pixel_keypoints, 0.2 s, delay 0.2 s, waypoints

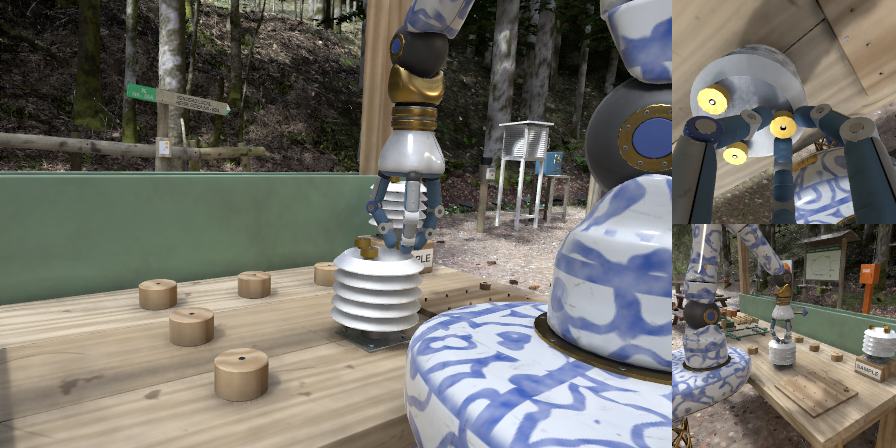R 96 23 669, -4 99 17, 84 12 -52, 22, tips 0 -20 147, 16 9 147, -16 8 146. Camera 266, 4 -99 -16

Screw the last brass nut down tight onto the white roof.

R573392500551523473582522527t500498500i503501500m497503500
